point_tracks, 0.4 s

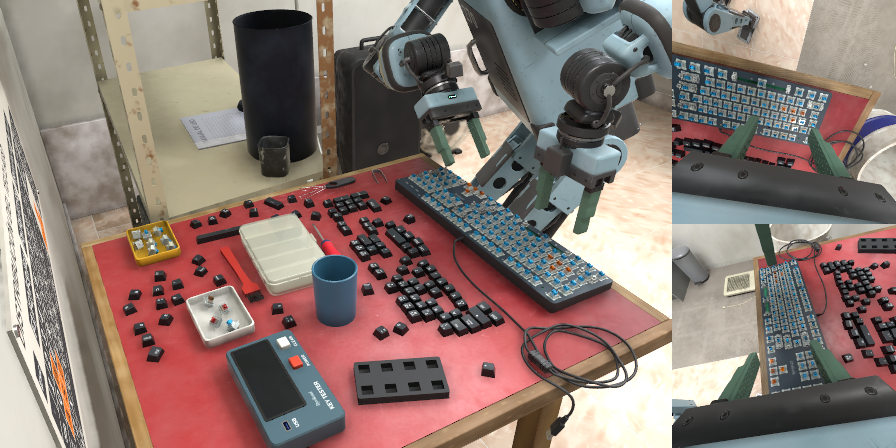R 239 -127 1097, 32 93 -18, -89 23 -40, 70. L 344 -17 911, -1 85 53, 46 48 -75, 70. Base. Camera 1346, -2 -84 -54
0: (442.2, 95.5, 1.118)
1: (484.5, 149.3, 1.115)
2: (445.2, 158.3, 1.079)
10: (578.2, 139.3, 0.848)
11: (582.8, 225.9, 0.877)
12: (539.3, 198.7, 0.945)
base: (0.000, 0.000, 0.000)

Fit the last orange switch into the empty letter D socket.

done
